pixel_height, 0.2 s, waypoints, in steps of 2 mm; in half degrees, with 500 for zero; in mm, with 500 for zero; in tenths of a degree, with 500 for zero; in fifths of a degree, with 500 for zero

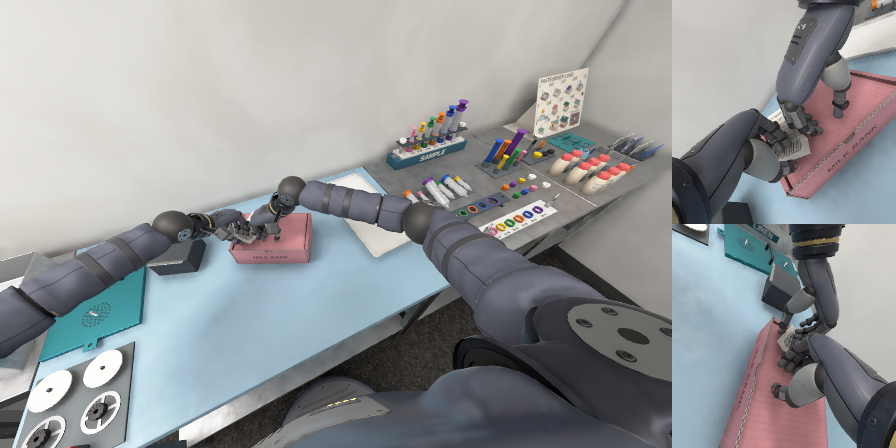R -208 556 419, 1 100 1, -98 1 19, 25, tips 15 26 124, 21 67 125, 4 66 125, -12 67 122, -28 69 109. L -290 553 425, 12 99 9, -25 12 -96, 18, tips 15 -25 125, 21 -59 125, 4 -57 124, -13 -56 122, -28 -56 109. Base. Head -19 50. Camera 1508, 0 76 65, 100 0 0

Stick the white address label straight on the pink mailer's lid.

R269238473499500499502t500500500i500501500m501503501r500500500l500500500 L242237473497499499485t500489498i500503499m500499500r500502500l500500500 B500500500 E501500
